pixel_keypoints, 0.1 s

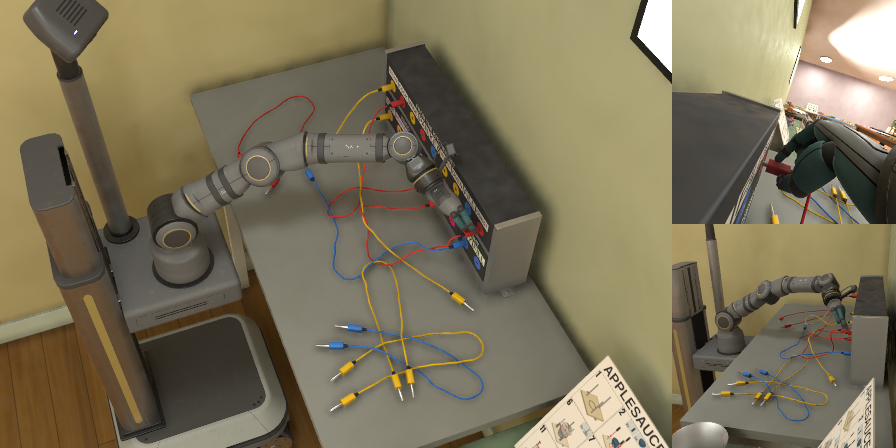R 281 7 1818, 60 67 43, 13 45 -88, 3, tips 0 28 102, 15 49 104, 6 38 53. Base. Camera 1580, -2 -64 -77

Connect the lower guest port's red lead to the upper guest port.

R601448501630502503634512499t508495502i497509501m500498506 B500500500
